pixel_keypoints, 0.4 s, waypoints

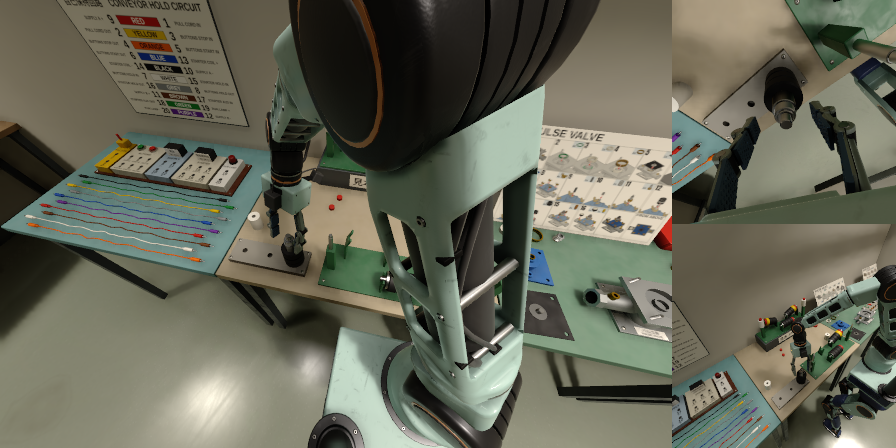R -131 37 602, -14 73 66, 81 48 -35, 74. Base. Camera 657, 0 -59 -80

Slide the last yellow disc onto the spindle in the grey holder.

R460420375444474394474499391 B500500500
